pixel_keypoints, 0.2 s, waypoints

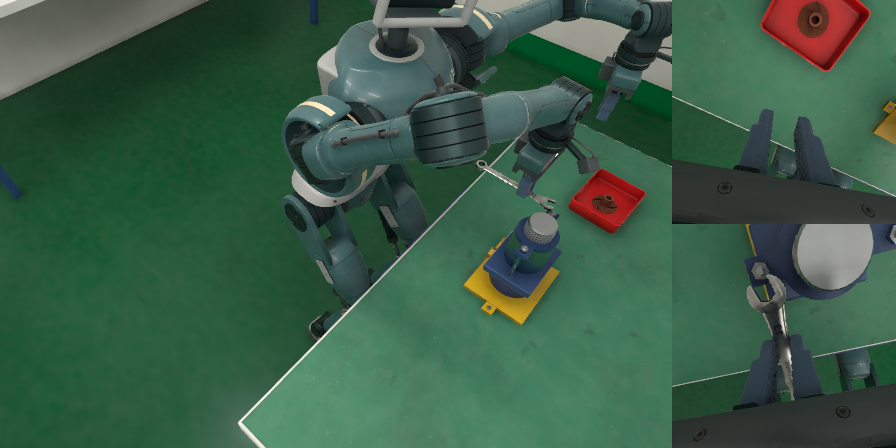R 371 -71 938, 1 61 79, -68 58 -44, 13. L 583 -246 1044, 0 61 79, -44 71 -55, 21. Base. Camera 912, 0 -61 -79

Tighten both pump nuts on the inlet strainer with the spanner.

R703390518685451513680460520 L792258500764338500766322500 B500500500
